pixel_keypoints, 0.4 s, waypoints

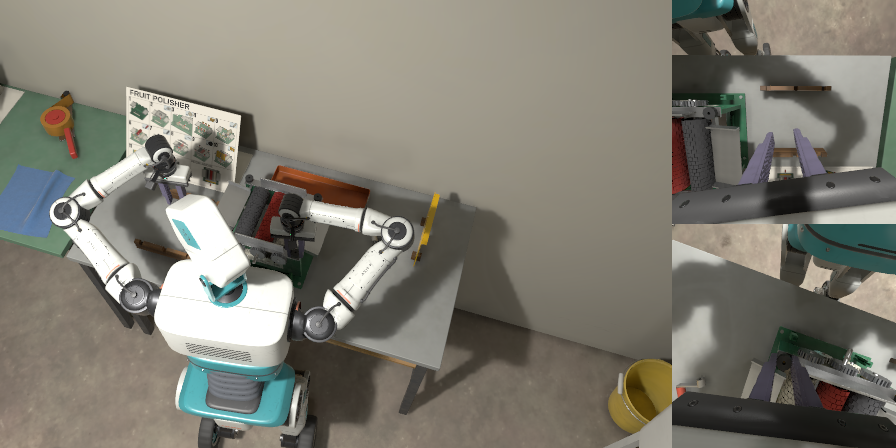R -125 89 1910, -1 52 85, -99 -10 5, 25. L -499 -74 1936, -2 53 85, -99 -14 6, 36. Base. Camera 1832, 2 -52 -85

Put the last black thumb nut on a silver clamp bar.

R457513501461545500458538503 L364410518363442517380445517 B500500500
